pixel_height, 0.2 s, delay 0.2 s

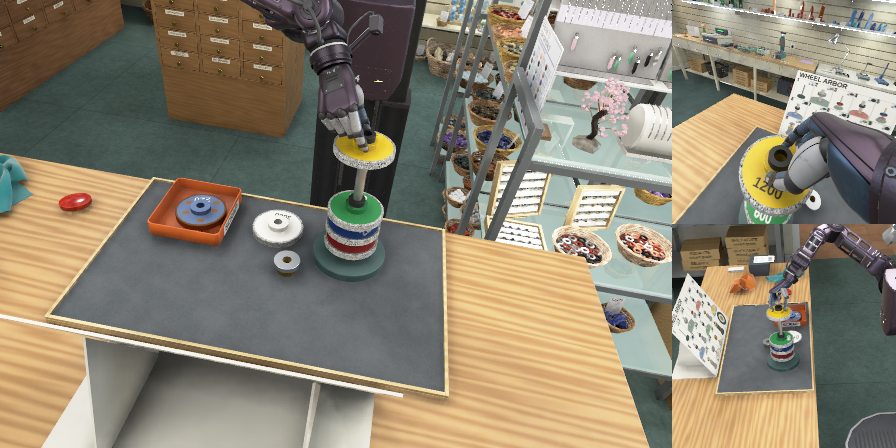R 85 390 652, 51 86 -7, -14 0 -99, 20, tips 13 16 104, 12 61 105, 5 38 53, -9 36 47, -18 35 43. Base. Camera 661, 6 66 75, 100 -10 0

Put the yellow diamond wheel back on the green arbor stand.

R364144258500500500485t502519495i503479494m500500500r500500500l500500500 B500500500
